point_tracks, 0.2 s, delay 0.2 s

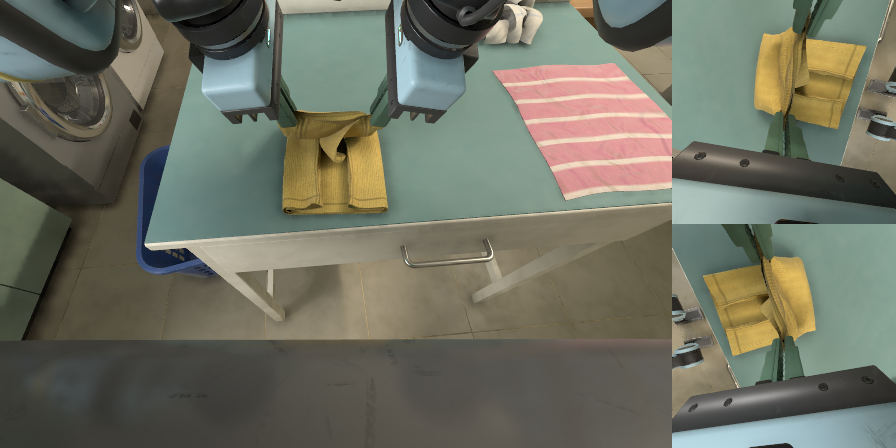R 55 -136 333, -21 18 96, 0 -98 18, 5. L -61 -136 333, 18 18 97, 0 98 -18, 5. Base. Head 0 62. Camera 1131, 0 -47 -88
0: (435.2, 25.0, 0.218)
1: (380.2, 120.6, 0.331)
2: (379.6, 102.0, 0.335)
10: (231.6, 25.8, 0.217)
11: (284.6, 121.2, 0.331)
12: (285.4, 102.7, 0.335)
base: (0.000, 0.000, 0.000)
head: (-0.002, 1.080)

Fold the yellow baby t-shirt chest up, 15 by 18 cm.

0: (431.6, 88.5, 0.229)
1: (379.1, 152.7, 0.345)
2: (378.9, 132.4, 0.347)
10: (236.4, 88.3, 0.227)
11: (286.7, 153.6, 0.343)
12: (287.3, 133.1, 0.346)
